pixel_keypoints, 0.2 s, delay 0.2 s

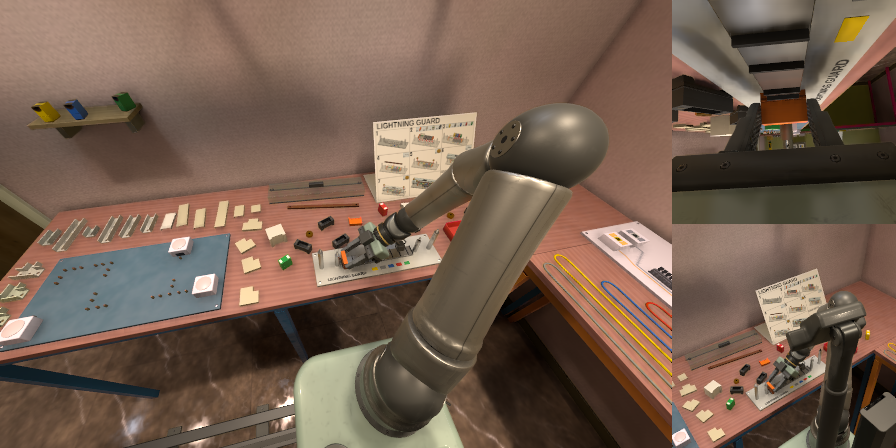R 36 105 697, -76 54 37, 21 73 -65, 47. Base. Head -12 49. Camera 631, 0 -66 -75

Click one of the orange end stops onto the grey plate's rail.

R540523512507541507512564517 B500500500 E500500
